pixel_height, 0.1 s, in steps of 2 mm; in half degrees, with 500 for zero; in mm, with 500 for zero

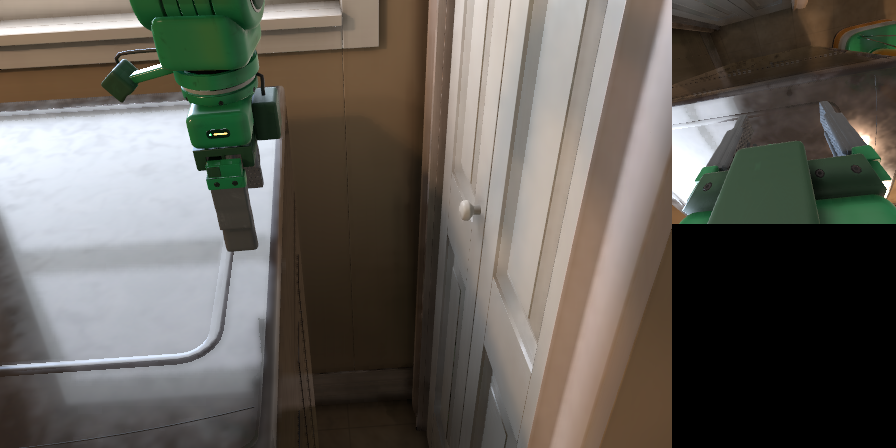R -103 336 505, 3 100 5, 4 5 -100, 88. Camera 1482, -2 58 81, 100 4 0

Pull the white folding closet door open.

R284193567512503493497
